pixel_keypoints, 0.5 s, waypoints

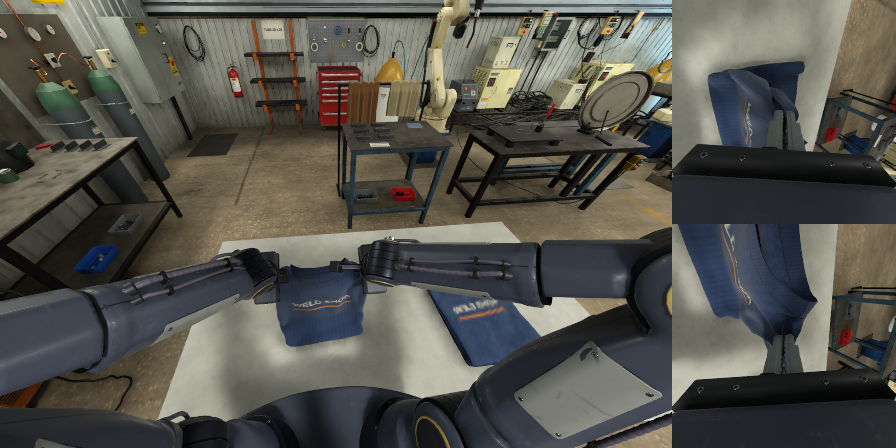R 78 133 621, -6 28 96, -9 -96 27, 3. L -161 149 603, -5 29 96, -9 -96 28, 3. Base. Camera 1608, 0 -73 -68

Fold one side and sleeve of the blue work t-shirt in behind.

R538568474528576481527567477 L428582473439579477439588481 B500500500
